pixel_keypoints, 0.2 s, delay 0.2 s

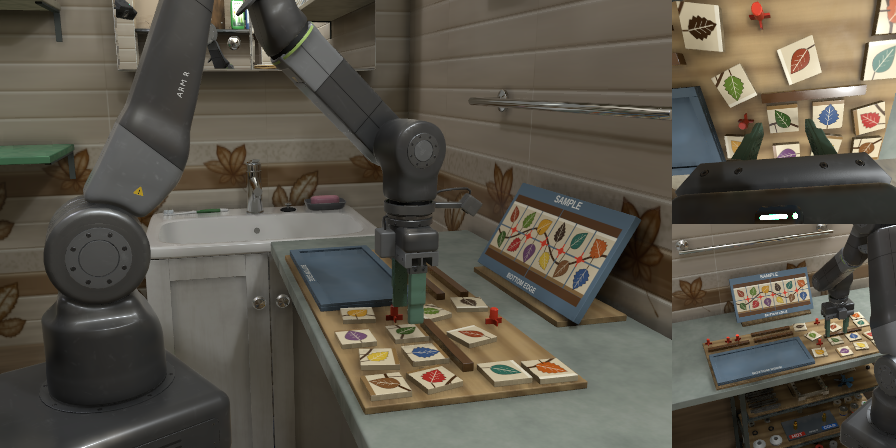R 101 116 895, 1 98 22, 21 21 -95, 59. Base. Camera 1215, -1 -98 -22

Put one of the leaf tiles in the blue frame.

R570524508 B500500500
